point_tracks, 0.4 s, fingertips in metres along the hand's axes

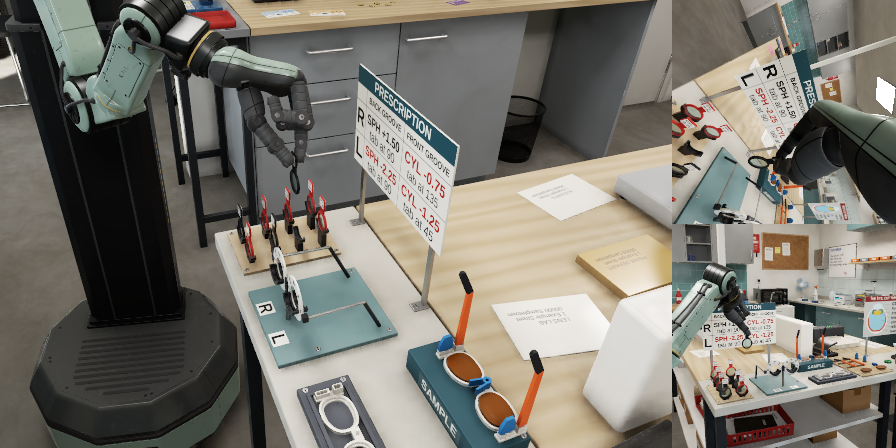R -63 -103 847, 31 95 7, 93 -32 17, 0, tips 20 47 148, 22 65 150, 8 53 79, -14 50 70. Base. Camera 1518, 3 -82 -57
0: (264.8, 71.2, 0.838)
1: (285.0, 153.8, 0.845)
2: (298.2, 149.6, 0.849)
3 thumb: (0.020, 0.047, 0.148)
4 index: (0.022, 0.065, 0.150)
5 middle: (0.008, 0.053, 0.079)
6 ring: (-0.014, 0.050, 0.070)
base: (0.000, 0.000, 0.000)

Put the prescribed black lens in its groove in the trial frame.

0: (254.6, 98.0, 0.782)
1: (276.3, 186.2, 0.789)
2: (290.4, 181.6, 0.792)
3 thumb: (0.020, 0.052, 0.147)
4 index: (0.023, 0.059, 0.148)
5 middle: (0.008, 0.052, 0.079)
6 ring: (-0.013, 0.050, 0.070)
